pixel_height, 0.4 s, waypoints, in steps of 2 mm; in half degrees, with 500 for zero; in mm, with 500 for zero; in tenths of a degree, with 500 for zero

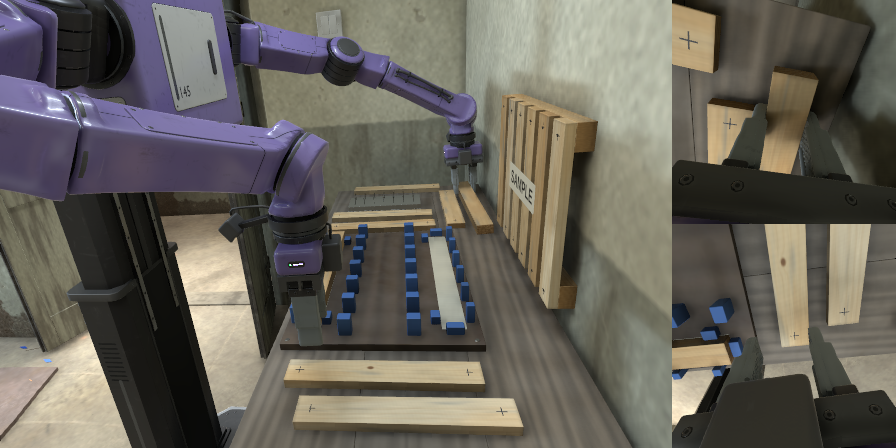R -61 313 464, 0 100 0, -6 0 -100, 49. L 321 374 1137, 5 100 -1, 99 -5 -11, 35. Base. Camera 1193, -4 36 93, 100 10 0

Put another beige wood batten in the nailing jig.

R316351421500509500500 L463187409500500499466 B500500500
